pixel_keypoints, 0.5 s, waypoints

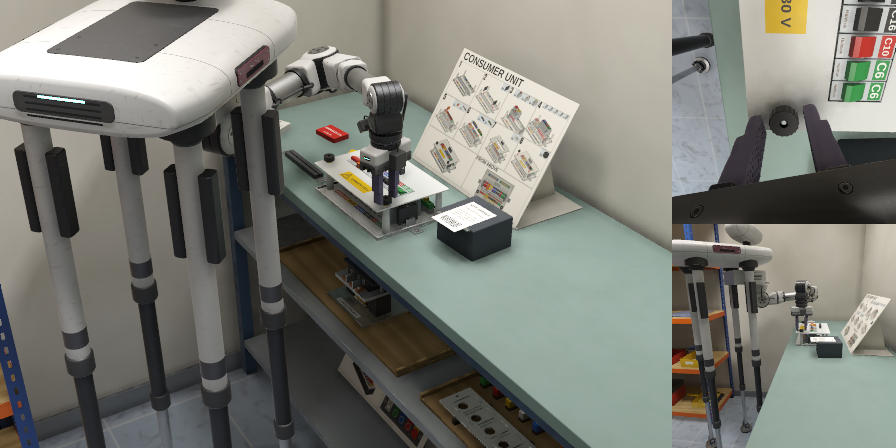R 107 -62 2068, 3 87 50, 72 -36 60, 35. Base. Camera 1077, -3 -87 -50

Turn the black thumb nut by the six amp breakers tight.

R543322475529411471558391481 B500500500
